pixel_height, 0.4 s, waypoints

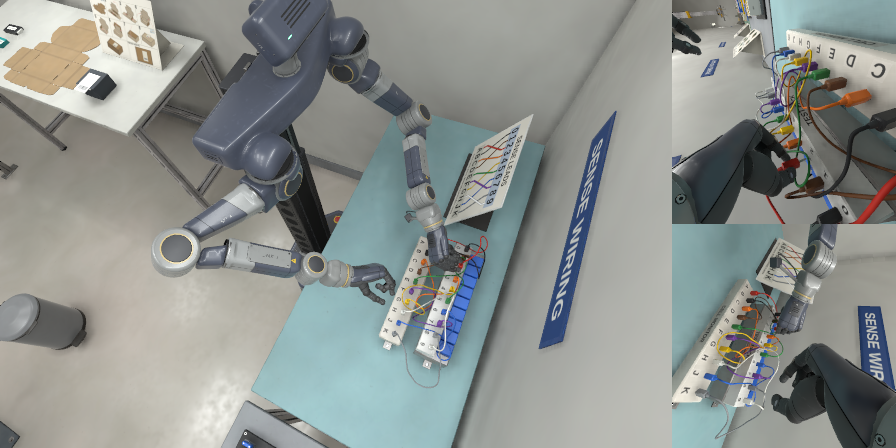R 20 977 255, 49 67 -56, 74 1 67, 9, tips 15 30 124, 15 65 125, 6 43 74, -10 40 66, -21 39 60. L 241 1079 368, 77 52 -36, 44 -2 90, 2, tips 17 -34 124, 16 -57 125, 7 -45 62, -10 -43 56, -22 -42 51. Base. Camera 1222, -11 89 44, 99 12 0

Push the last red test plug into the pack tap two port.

R385295245500500500501t500500500i500501500m500500500r500500500l501500501 L457264143500500500498t501491498i501509496m500500501r500500500l500500500 B500500500
